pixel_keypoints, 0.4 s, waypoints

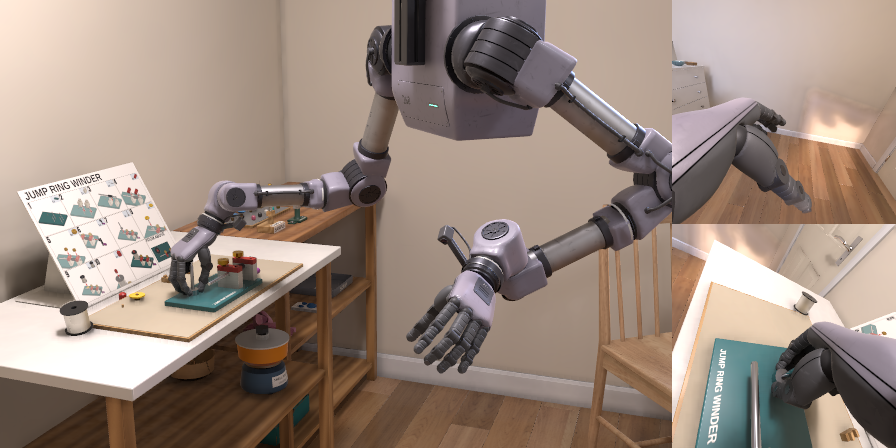R -324 147 1856, 3 97 24, -82 16 -55, 17, tips 15 31 124, 22 61 125, 5 64 125, -11 40 61, -27 37 56. L 122 173 1192, -69 72 0, -7 -6 100, 96, tips 15 12 123, 26 -105 124, 5 -106 125, -16 -106 122, -40 -102 103. Base. Camera 619, -2 -97 -24

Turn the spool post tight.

R354518501361595493353594508t503522491i499488496m500487494r500501496l500501497 L639587500 B500500500
